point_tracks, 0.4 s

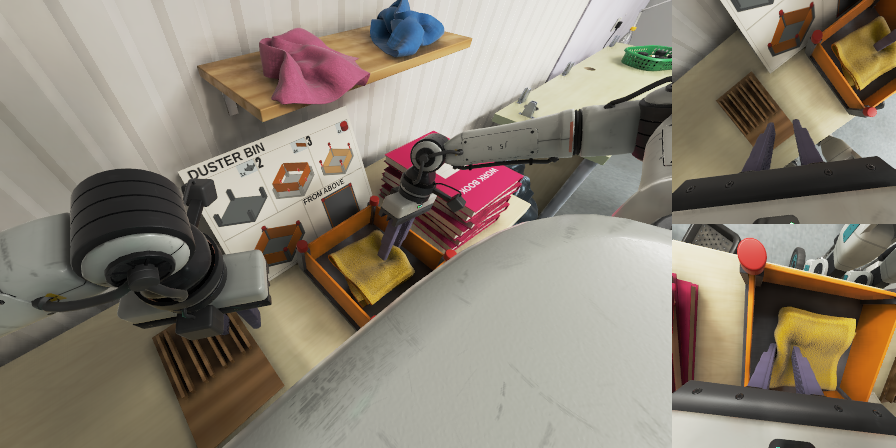R 129 65 666, -19 76 62, -75 29 -59, 30. L -141 142 398, -3 54 84, 98 -15 14, 34. Base. Head -40 48. Camera 578, 0 -67 -74
0: (404.5, 210.9, 0.592)
1: (394.0, 246.3, 0.680)
2: (381.0, 253.4, 0.651)
10: (209.1, 294.2, 0.297)
11: (257.1, 316.8, 0.401)
12: (219.3, 324.1, 0.394)
base: (0.000, 0.000, 0.000)
head: (-0.696, 0.837)

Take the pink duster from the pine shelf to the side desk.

0: (411.4, 197.1, 0.563)
1: (399.9, 235.4, 0.653)
2: (386.3, 242.4, 0.625)
10: (209.2, 294.0, 0.297)
11: (257.1, 316.7, 0.401)
12: (219.3, 324.1, 0.394)
head: (-0.694, 0.838)
